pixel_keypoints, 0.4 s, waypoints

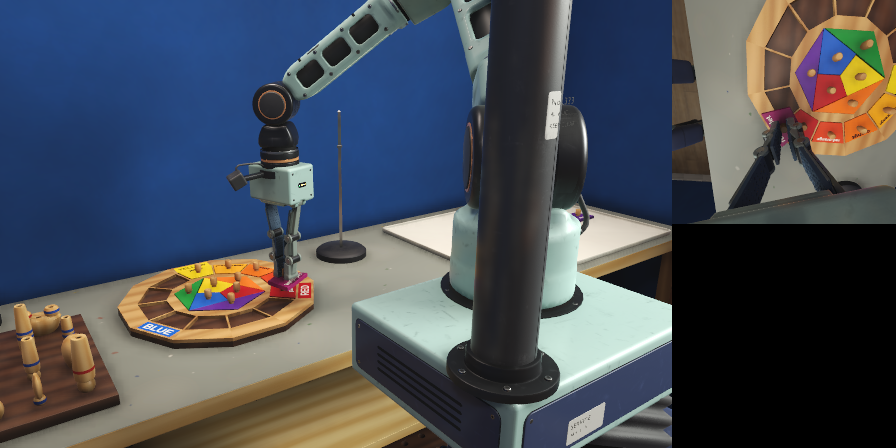R -88 74 995, 2 95 30, -78 -17 61, 11. Base. Camera 448, -2 -95 -30

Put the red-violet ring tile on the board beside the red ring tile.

R431487490438588493431584487
